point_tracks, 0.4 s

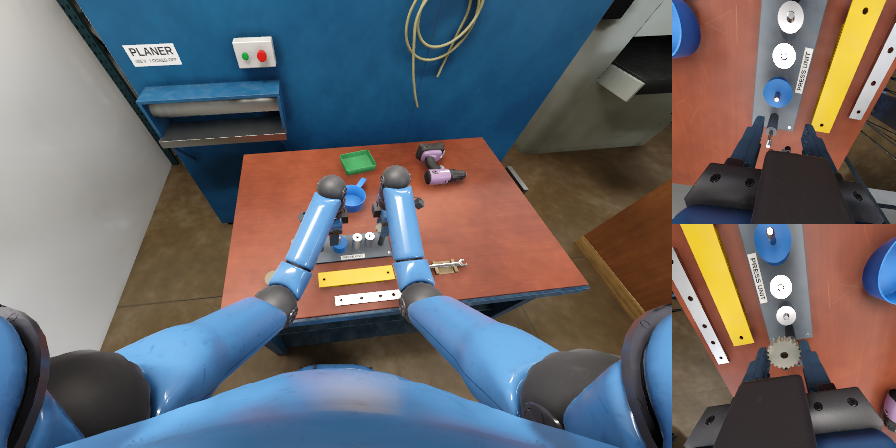R 160 10 844, 1 58 82, -11 -81 57, 44. L -10 34 834, 1 56 83, 11 82 -56, 54. Base. Head 0 55. Camera 845, 0 -57 -82
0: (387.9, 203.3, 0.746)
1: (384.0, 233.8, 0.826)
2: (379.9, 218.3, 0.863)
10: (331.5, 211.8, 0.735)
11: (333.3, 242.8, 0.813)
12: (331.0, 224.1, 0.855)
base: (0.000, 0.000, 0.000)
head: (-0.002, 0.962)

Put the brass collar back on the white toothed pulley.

0: (355.4, 204.3, 0.744)
1: (354.3, 233.5, 0.827)
2: (351.9, 220.3, 0.858)
10: (303.2, 231.7, 0.690)
11: (308.9, 258.3, 0.778)
12: (307.8, 241.1, 0.809)
